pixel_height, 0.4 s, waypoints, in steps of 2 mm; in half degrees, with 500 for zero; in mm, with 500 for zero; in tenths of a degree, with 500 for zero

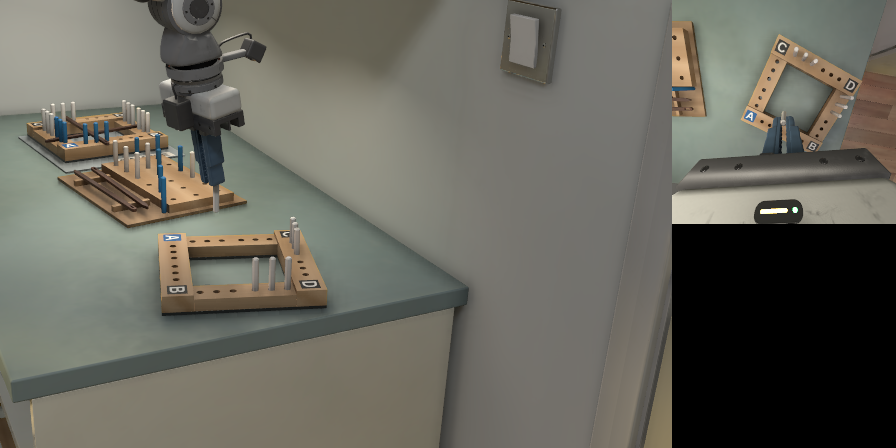R -143 360 1094, 13 98 13, 69 0 -72, 6. Base. Camera 1303, 2 36 93, 100 -5 0

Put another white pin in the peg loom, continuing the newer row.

R226204466499500500494 B500500500
